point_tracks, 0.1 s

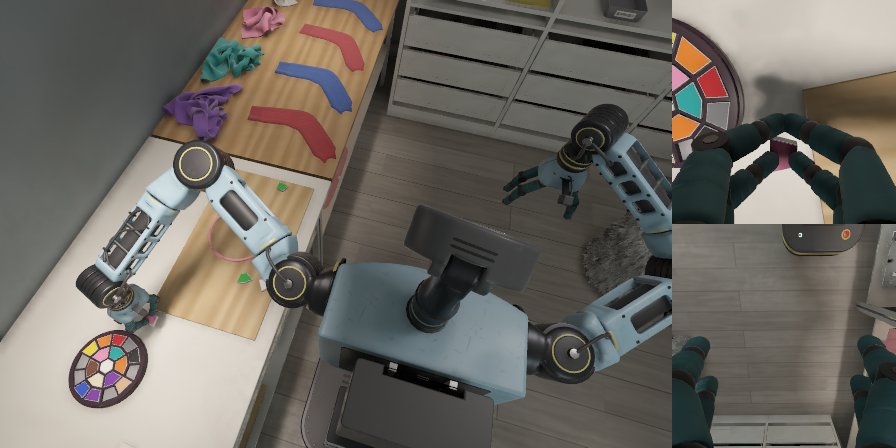R 450 -52 852, -2 51 86, -96 -25 12, 112, tips 19 -66 131, 19 66 131, -19 66 131, -19 -66 131. L -476 219 939, -10 45 89, 47 -76 44, 0, tips 19 5 128, 19 -5 128, -19 -12 130, -19 12 130. Base. Camera 1791, 2 -50 -86
0: (566.5, 165.2, 0.749)
1: (567.8, 206.8, 0.844)
2: (507.2, 192.4, 0.860)
3: (0.019, -0.066, 0.131)
4: (0.019, 0.066, 0.131)
5: (-0.019, 0.066, 0.131)
6: (-0.019, -0.066, 0.131)
10: (121.9, 298.8, 0.833)
11: (144.0, 308.7, 0.944)
12: (138.3, 315.8, 0.935)
13: (0.019, 0.005, 0.128)
14: (0.019, -0.005, 0.128)
15: (-0.019, -0.012, 0.130)
16: (-0.019, 0.012, 0.130)
base: (0.000, 0.000, 0.000)

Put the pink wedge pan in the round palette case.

0: (566.4, 165.2, 0.749)
1: (567.9, 206.8, 0.844)
2: (507.2, 192.4, 0.860)
10: (96.4, 333.5, 0.796)
11: (119.3, 341.2, 0.904)
12: (115.9, 349.9, 0.894)
13: (0.019, -0.011, 0.119)
14: (0.019, 0.020, 0.112)
15: (-0.019, 0.018, 0.112)
16: (-0.019, -0.017, 0.113)
